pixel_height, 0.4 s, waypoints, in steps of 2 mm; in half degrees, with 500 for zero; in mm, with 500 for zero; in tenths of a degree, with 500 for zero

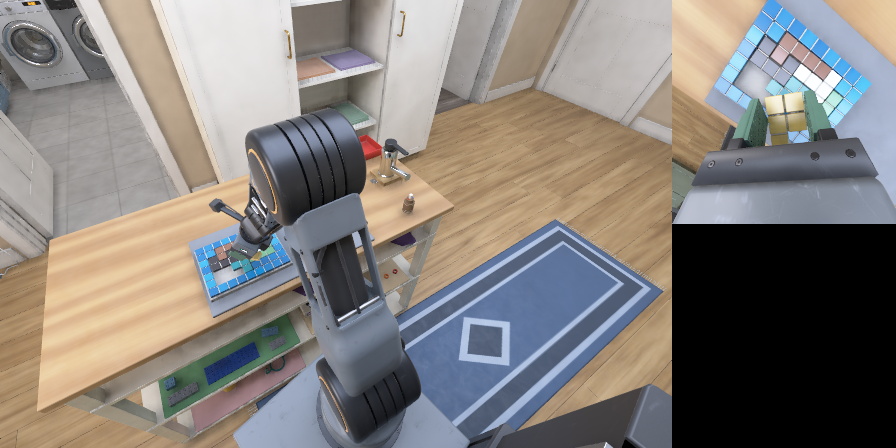R -241 598 473, -52 82 23, 24 -12 96, 47. Base. Camera 1514, 0 74 67, 100 0 0

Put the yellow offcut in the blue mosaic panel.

R237251457504468499490 B500500500
